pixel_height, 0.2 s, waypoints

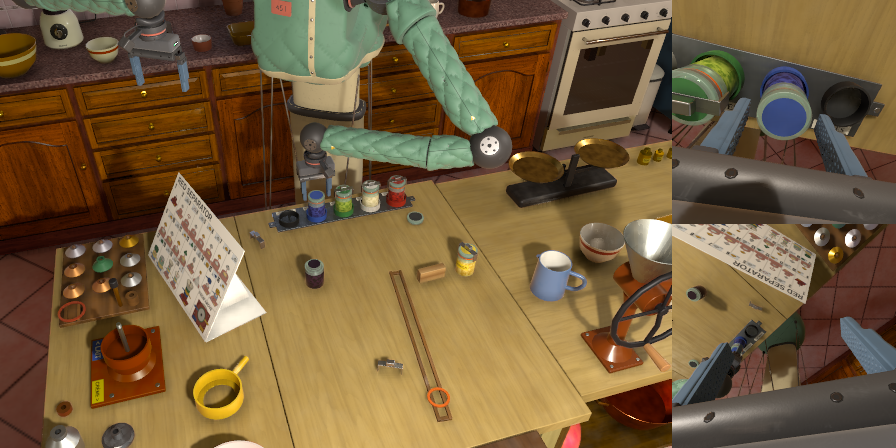R -425 719 1376, 0 100 0, -96 0 27, 110. L -67 1200 1555, 0 100 0, -96 0 -28, 67. Base. Camera 1297, 0 65 76, 100 0 0

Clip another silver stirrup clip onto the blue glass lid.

R161082578500500500500 L316188123500501500500 B500500500
